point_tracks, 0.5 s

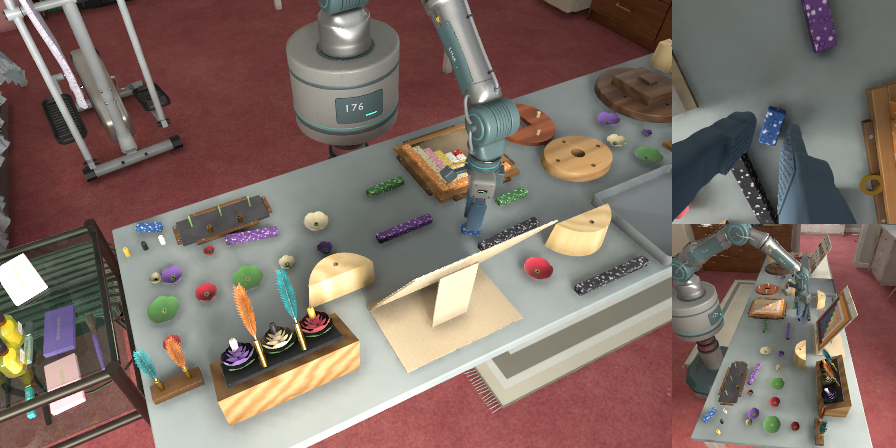R 303 -21 1123, 5 69 72, 15 -72 68, 27. Base. Camera 860, -5 -68 -73
0: (479.8, 172.5, 1.036)
1: (471.4, 221.2, 1.107)
2: (470.8, 206.1, 1.139)
base: (0.000, 0.000, 0.000)

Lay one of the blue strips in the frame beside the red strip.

0: (477.0, 183.5, 1.057)
1: (469.0, 230.6, 1.128)
2: (468.4, 215.6, 1.160)
